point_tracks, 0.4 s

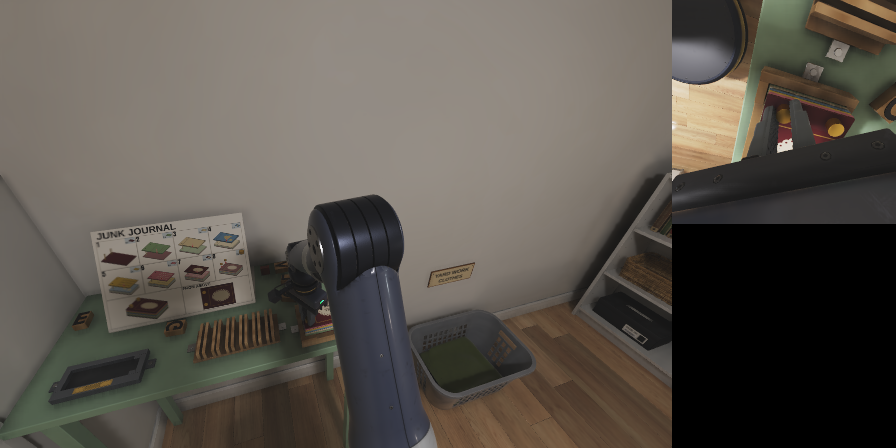R -79 264 754, 0 85 53, -77 -34 54, 16. Base. Camera 696, 0 -85 -53
0: (304.6, 286.0, 0.691)
1: (311.6, 320.6, 0.744)
2: (302.3, 313.8, 0.763)
base: (0.000, 0.000, 0.000)

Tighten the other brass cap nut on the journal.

0: (305.2, 286.0, 0.691)
1: (306.7, 319.8, 0.747)
2: (307.9, 313.9, 0.764)
